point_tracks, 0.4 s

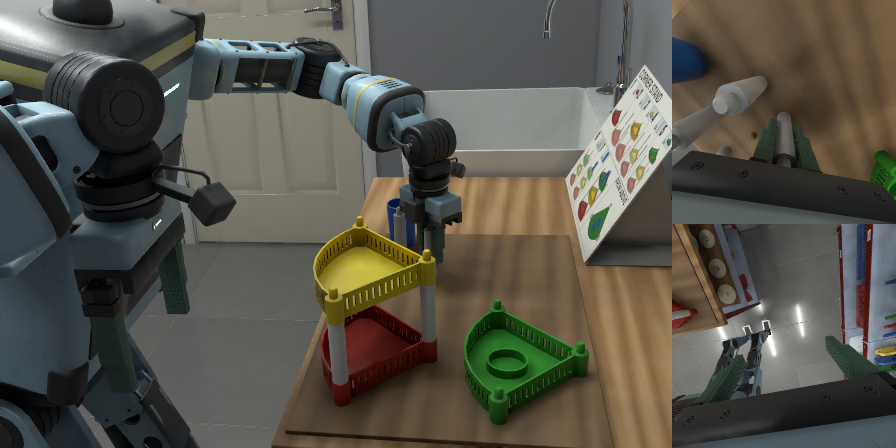R -159 97 667, 7 91 41, -18 42 -89, 110. L 169 53 1372, 7 91 41, 57 30 -77, 21. Base. Camera 676, -7 -91 -41
0: (124.7, 207.3, 0.618)
1: (177.6, 297.3, 0.725)
2: (118.5, 380.0, 0.609)
10: (428.6, 190.4, 1.322)
11: (438.0, 257.1, 1.356)
12: (422.6, 249.4, 1.387)
base: (0.000, 0.000, 0.000)

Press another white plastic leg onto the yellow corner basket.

10: (427.8, 182.4, 1.316)
11: (433.3, 247.5, 1.358)
12: (425.8, 243.9, 1.373)
